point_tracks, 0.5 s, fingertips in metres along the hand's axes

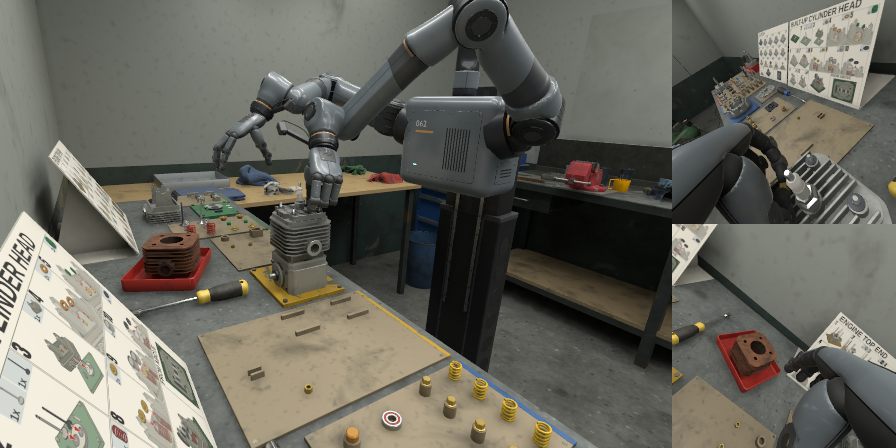R -243 -160 987, -1 95 31, -83 16 -54, 96, tips 17 -21 118, 30 113 120, 6 114 121, -19 114 117. L -50 -26 771, -20 95 24, -32 -29 90, 0, tips 17 -34 106, 25 -55 108, 6 -44 68, -13 -42 60. Base. Camera 379, 4 -95 -29
0: (241.4, 116.7, 0.950)
1: (264.5, 161.8, 1.018)
2: (222.8, 165.0, 0.956)
3 thumb: (0.017, -0.021, 0.118)
4 index: (0.030, 0.113, 0.120)
5 middle: (0.006, 0.114, 0.121)
6 ring: (-0.019, 0.114, 0.117)
10: (322.0, 153.4, 0.743)
11: (309.9, 209.3, 0.780)
12: (312.4, 211.8, 0.762)
13 thumb: (0.017, -0.034, 0.106)
14 index: (0.025, -0.055, 0.108)
15 middle: (0.006, -0.044, 0.068)
16 ring: (-0.013, -0.042, 0.060)
base: (0.000, 0.000, 0.000)

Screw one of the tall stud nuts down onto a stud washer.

0: (241.4, 116.7, 0.950)
1: (264.4, 161.8, 1.018)
2: (222.7, 165.0, 0.956)
3 thumb: (0.017, -0.020, 0.118)
5 middle: (0.006, 0.115, 0.121)
6 ring: (-0.018, 0.114, 0.117)
10: (324.5, 144.4, 0.735)
11: (312.1, 201.4, 0.772)
12: (314.7, 203.7, 0.754)
13 thumb: (0.018, -0.039, 0.105)
14 index: (0.025, -0.049, 0.106)
15 middle: (0.006, -0.045, 0.065)
16 ring: (-0.013, -0.043, 0.058)
